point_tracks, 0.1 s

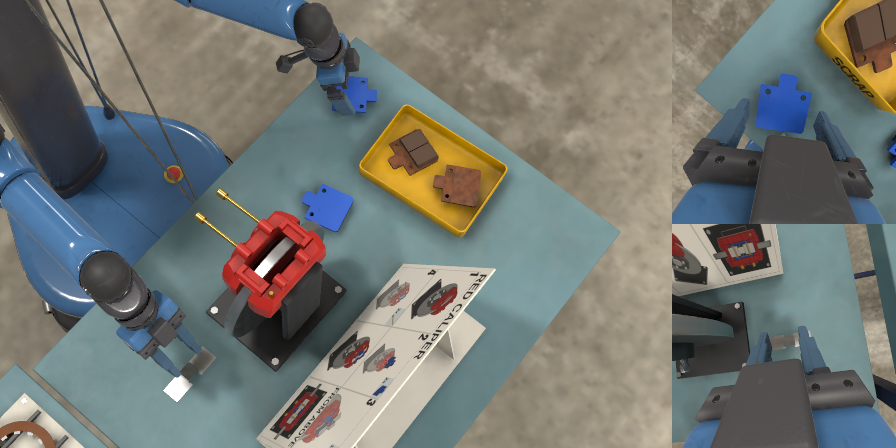R -256 222 1611, 41 64 65, -63 71 -30, 40. L 24 -269 1901, 30 36 88, -6 93 -36, 94. Base. Camera 1716, 4 -36 -93
0: (141.9, 314.8, 1.533)
1: (193.4, 342.7, 1.620)
2: (168.7, 370.2, 1.602)
10: (328.8, 54.3, 1.795)
11: (345.6, 111.6, 1.881)
12: (349.1, 60.4, 1.922)
base: (0.000, 0.000, 0.000)

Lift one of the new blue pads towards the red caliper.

0: (142.0, 314.9, 1.533)
1: (193.5, 342.8, 1.620)
2: (168.8, 370.3, 1.602)
10: (328.8, 54.1, 1.795)
11: (345.7, 111.4, 1.881)
12: (348.8, 60.3, 1.922)
